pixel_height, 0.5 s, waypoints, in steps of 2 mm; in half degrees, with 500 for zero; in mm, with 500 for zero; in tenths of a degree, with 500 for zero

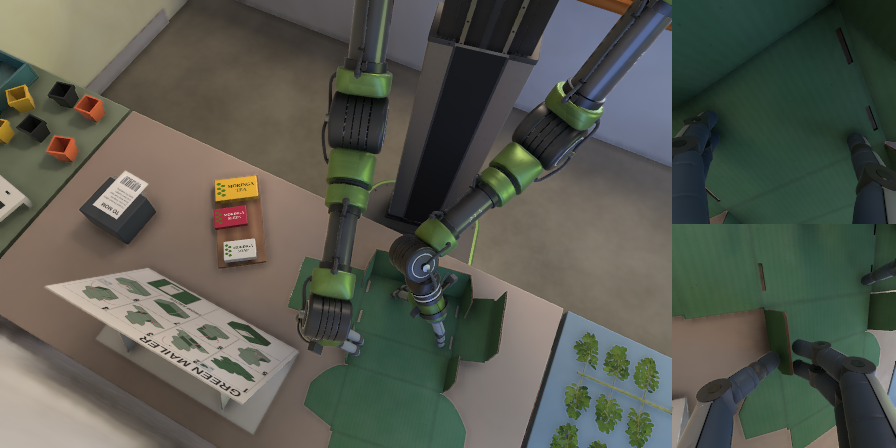R 29 1017 207, 44 89 -8, 85 -45 -28, 11, tips 0 -13 146, 12 17 147, -12 14 147. L 196 1059 280, 0 100 0, 61 0 -79, 126, tips 0 75 146, 12 -74 147, -12 -74 147. Base. Camera 1936, 1 90 44, 100 -1 0

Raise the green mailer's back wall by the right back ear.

R343344457500500500489t500505499i500491500m500495500 L417317431500500499491t500499500i500504502m500501501 B500500500
